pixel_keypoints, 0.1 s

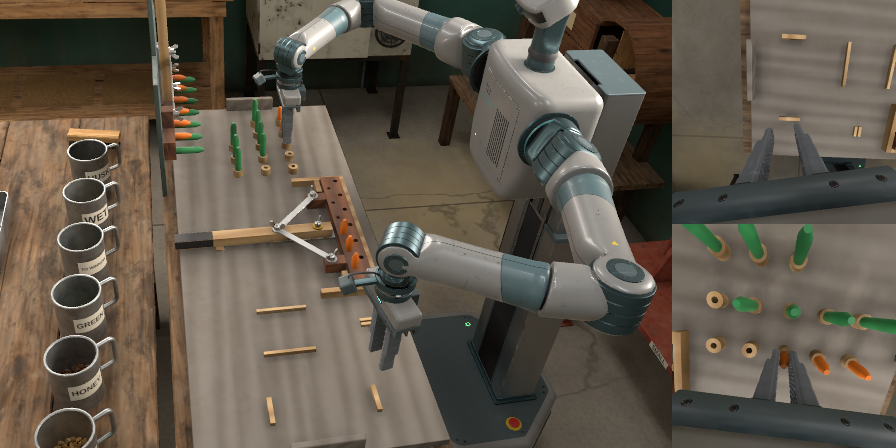R -141 -249 2069, -8 76 64, -20 -64 74, 15. L 82 237 1325, -8 76 65, -39 -62 68, 34. Base. Camera 1204, 8 -76 -64

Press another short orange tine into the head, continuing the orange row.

R452307496451365499450360493 L552625500 B500500500
